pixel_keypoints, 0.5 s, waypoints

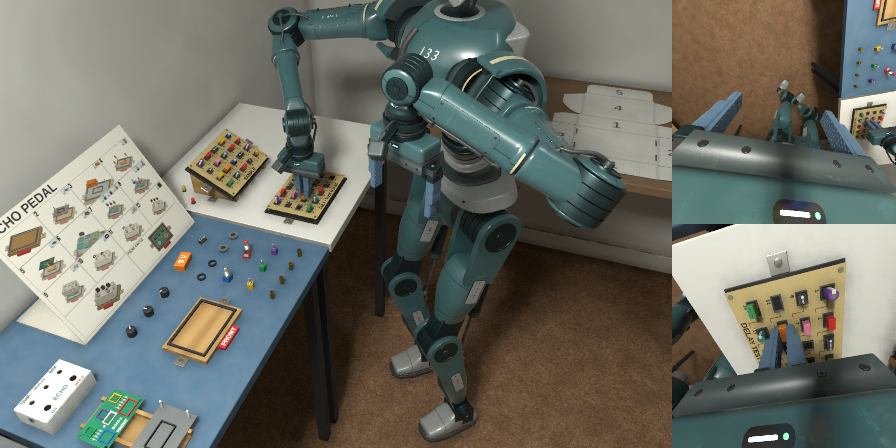R -83 -81 1538, 4 76 65, -93 -21 31, 9. L 112 -51 994, 4 77 64, -69 -44 57, 110. Base. Camera 1817, -4 -76 -65

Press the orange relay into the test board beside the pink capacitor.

R464400504471458505465456503 L567361500 B500500500
